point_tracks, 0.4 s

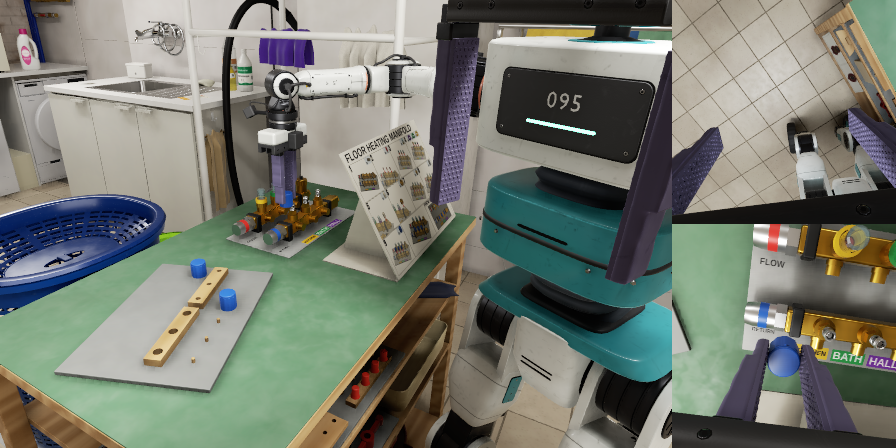R -121 -67 1128, -1 92 40, 50 -34 80, 31. L 124 -5 313, -1 91 41, -55 -34 76, 128. Base. Camera 1328, 1 -91 -41
0: (282.7, 145.8, 1.080)
1: (278.2, 198.1, 1.108)
2: (290.7, 191.9, 1.148)
10: (557.8, 18.9, 0.264)
11: (441.0, 184.2, 0.369)
12: (637.0, 260.1, 0.256)
base: (0.000, 0.000, 0.000)

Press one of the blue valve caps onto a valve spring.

0: (289.4, 143.1, 1.127)
1: (285.2, 192.8, 1.158)
2: (296.3, 187.7, 1.193)
10: (557.5, 18.6, 0.264)
11: (440.8, 184.1, 0.369)
12: (636.9, 259.9, 0.256)
